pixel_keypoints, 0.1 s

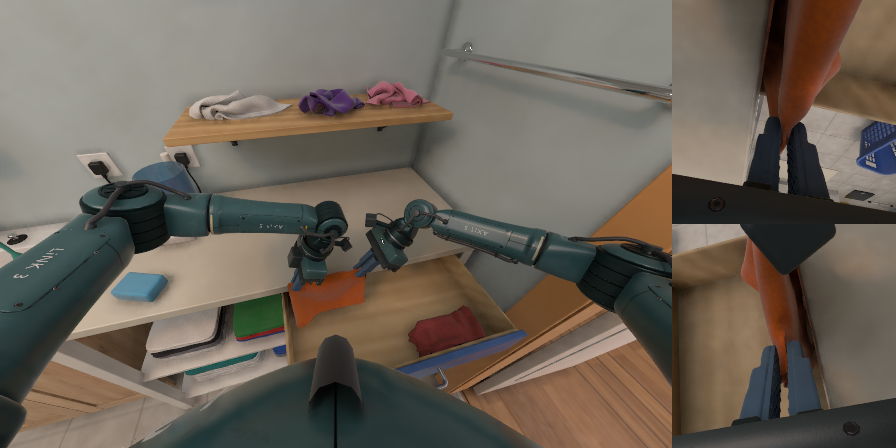R 61 120 580, -61 68 41, -25 -66 71, 8. L -97 147 550, -40 73 54, 25 66 -71, 8. Base. Head 0 43. Camera 1405, 0 -73 -68

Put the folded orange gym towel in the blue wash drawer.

R556524507524572507522563497 L480539509461593508459582498 B500500500
